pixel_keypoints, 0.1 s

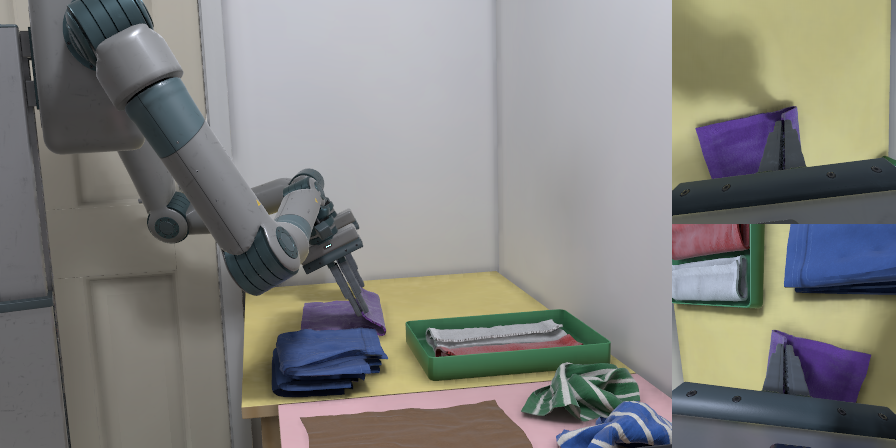R 51 174 1598, 45 88 15, -89 45 7, 3. L 50 139 1810, 45 88 16, 89 -45 -6, 4. Base. Camera 1267, -5 -98 -17

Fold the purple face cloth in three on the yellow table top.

R486563501522629501510640501 L487532501519591501508601501 B500500500
